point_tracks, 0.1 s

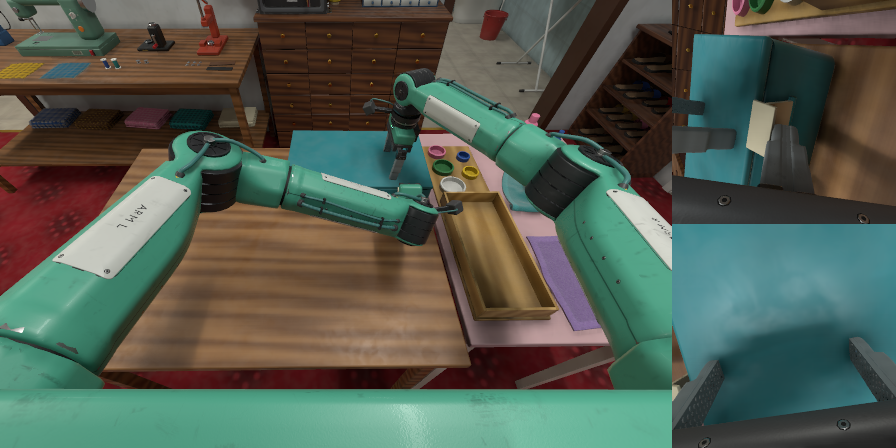R 153 -177 806, -11 62 78, -2 -78 62, 110. L 179 -62 745, 14 -28 95, 1 96 28, 0. Base. Head 0 52. Camera 636, 0 -62 -78
0: (402.1, 121.9, 0.713)
1: (393.0, 175.8, 0.766)
2: (386.5, 145.7, 0.847)
10: (408.7, 210.2, 0.631)
11: (403.7, 202.9, 0.748)
12: (404.2, 195.3, 0.742)
base: (0.000, 0.000, 0.000)
head: (0.001, 0.901)

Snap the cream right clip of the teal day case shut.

0: (402.0, 129.9, 0.731)
1: (393.3, 182.1, 0.784)
2: (387.1, 152.1, 0.865)
10: (408.5, 207.9, 0.636)
11: (403.6, 201.1, 0.753)
12: (404.1, 193.5, 0.747)
base: (0.000, 0.000, 0.001)
